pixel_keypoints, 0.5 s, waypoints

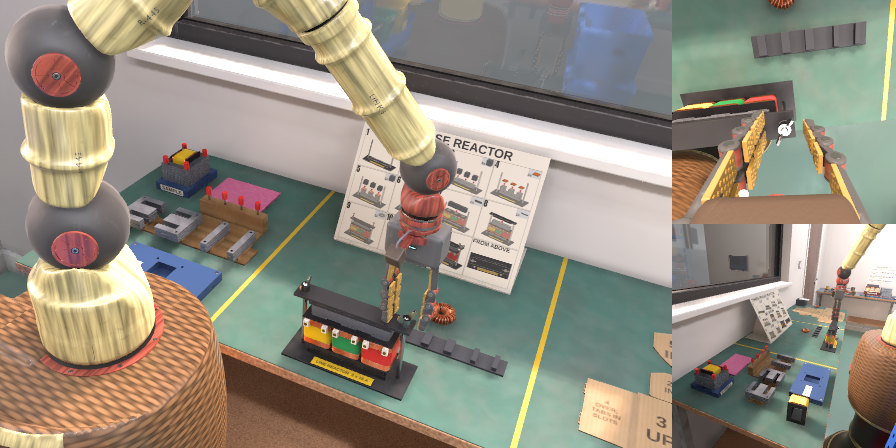R 120 148 1078, -5 83 55, 87 30 -39, 47. Base. Camera 878, 6 -83 -56

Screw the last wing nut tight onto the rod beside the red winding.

R578545499556642471584619529 B500500500
